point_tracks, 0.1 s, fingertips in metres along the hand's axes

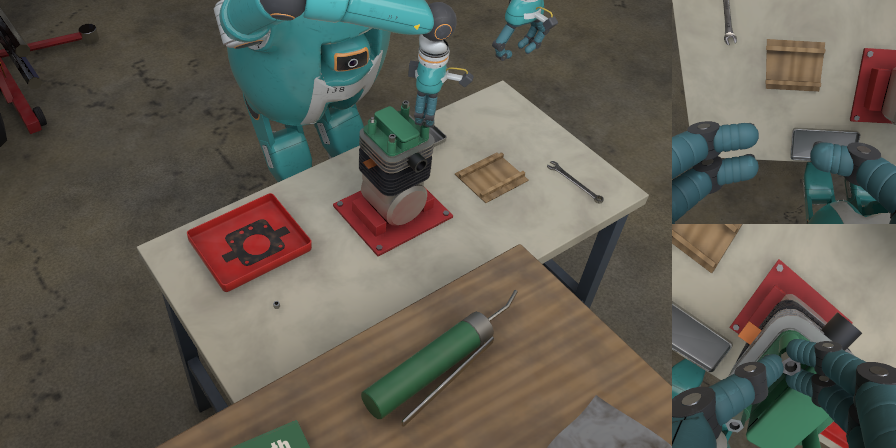R 192 -226 1632, 0 66 75, -26 72 -64, 1, tips 0 -9 145, 12 10 146, -12 9 146. L 395 -373 1693, 1 67 74, -84 41 -36, 32, tips 0 25 129, 12 -24 130, -12 -24 130. Base. Camera 1374, -1 -66 -75
0: (430.8, 69.9, 1.542)
1: (426.6, 112.9, 1.639)
2: (424.7, 119.1, 1.625)
3 thumb: (0.000, -0.009, 0.145)
4 index: (0.012, 0.010, 0.146)
5 middle: (-0.012, 0.009, 0.146)
10: (524.6, 5.1, 1.603)
11: (506.2, 57.1, 1.683)
12: (524.0, 49.2, 1.702)
13 thumb: (0.000, 0.025, 0.129)
14 index: (0.012, -0.024, 0.130)
15 middle: (-0.012, -0.024, 0.130)
base: (0.000, 0.000, 0.000)

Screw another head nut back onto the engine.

0: (431.9, 70.5, 1.543)
1: (429.5, 114.0, 1.638)
2: (423.8, 118.7, 1.628)
3 thumb: (0.000, -0.002, 0.142)
4 index: (0.012, 0.005, 0.144)
5 middle: (-0.012, 0.002, 0.143)
10: (524.7, 4.8, 1.603)
11: (506.3, 56.8, 1.683)
12: (524.0, 48.9, 1.702)
13 thumb: (0.000, 0.026, 0.130)
